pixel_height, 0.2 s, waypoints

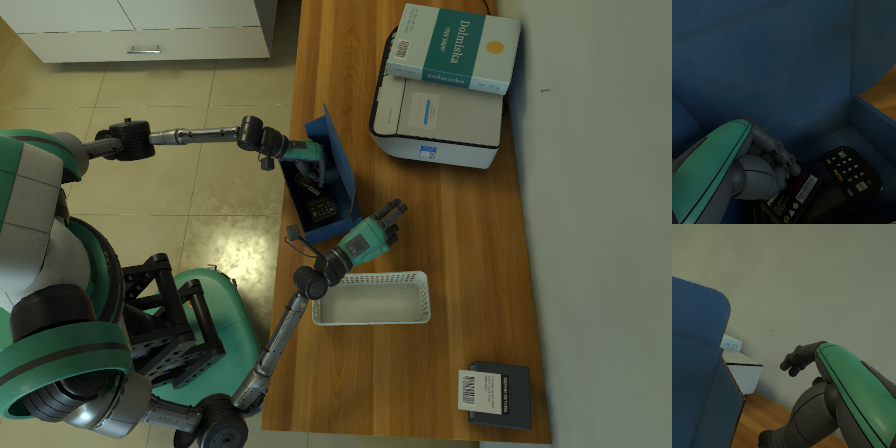R 34 913 402, 48 62 62, 66 -72 21, 76, tips 15 1 124, 23 92 125, 7 92 125, -10 41 66, -22 39 60. L -121 1035 563, 22 92 -32, -94 11 -32, 0, tips 16 -55 119, 25 -46 124, 5 -38 115, -10 -43 57, -22 -42 52. Base. Camera 1078, -7 92 39, 100 8 0

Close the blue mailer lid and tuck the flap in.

R384216165500500500499t500500500i500500500m500500500r500500500l500500500 L318183028500500502500t504483490i494511494m500500503r500500500l500500500 B501500500
